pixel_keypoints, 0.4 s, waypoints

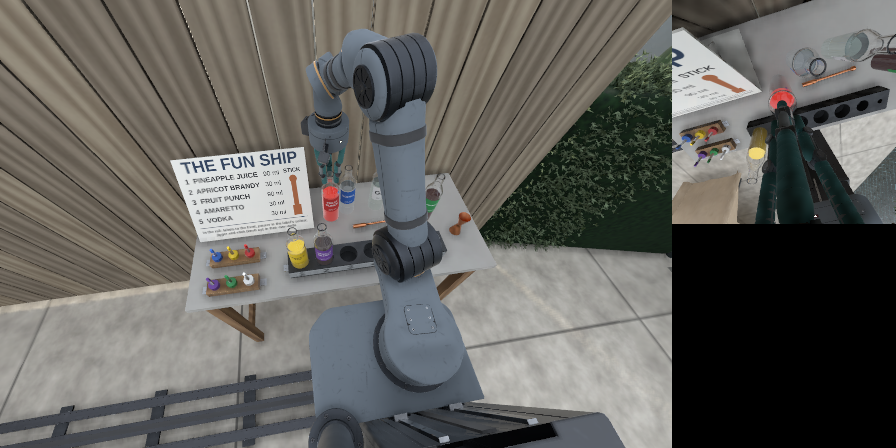R -18 -144 785, 0 53 85, 81 -50 31, 26. Camera 839, 0 -54 -84

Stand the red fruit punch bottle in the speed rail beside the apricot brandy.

R517432333509483356519474353
